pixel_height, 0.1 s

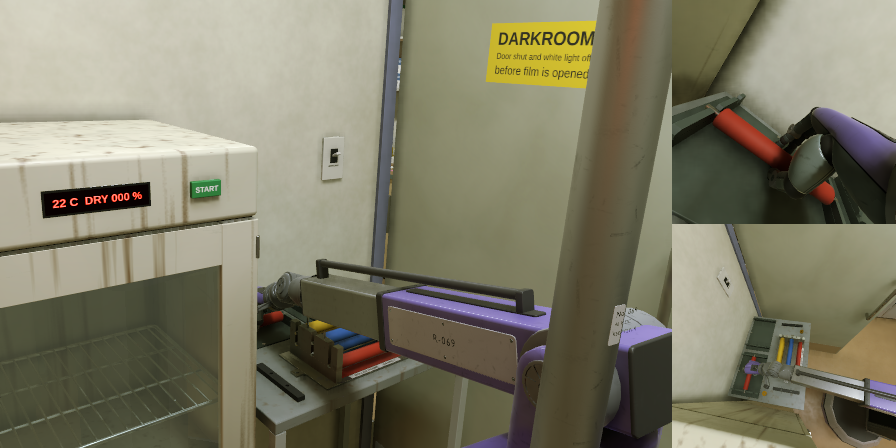R -192 628 1325, -23 93 28, -59 -36 72, 26, tips 15 23 122, 24 64 123, 6 63 124, -9 31 78, -18 32 71. Base. Camera 652, 1 26 96, 100 -5 0

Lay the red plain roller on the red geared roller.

R245322024500500500482t502518495i499492498m500493496r501499496l502499496
